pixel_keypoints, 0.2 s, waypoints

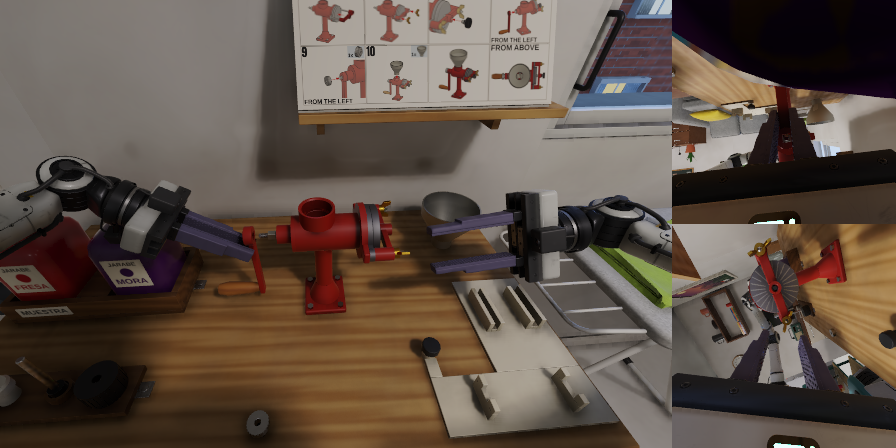R 153 38 437, -99 15 0, 15 98 16, 46. L -156 42 509, 85 38 37, -8 -61 79, 17. Base. Head -6 38. Camera 479, 0 -79 -61

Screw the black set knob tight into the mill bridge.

R683518469596528501609586505 L338495499411528486409540513 B500500500 E500500
